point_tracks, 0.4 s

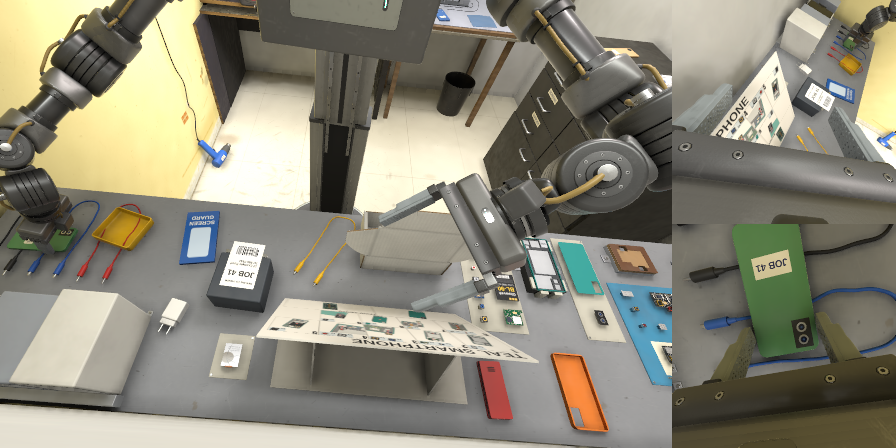R -703 30 769, -44 48 76, 4 -83 55, 70. L 87 44 387, -84 43 33, -25 -85 46, 110. Base. Camera 1584, 7 -55 -83
0: (42.0, 210.8, 0.678)
1: (45.8, 250.7, 0.745)
2: (65.2, 220.2, 0.794)
10: (500.2, 215.9, 0.348)
11: (386.8, 214.4, 0.417)
12: (423.8, 307.4, 0.358)
base: (0.000, 0.000, 0.000)

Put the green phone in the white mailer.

0: (36.4, 195.1, 0.644)
1: (42.9, 240.4, 0.708)
2: (57.8, 210.6, 0.755)
10: (500.3, 215.7, 0.348)
11: (386.9, 214.3, 0.417)
12: (423.9, 307.3, 0.358)
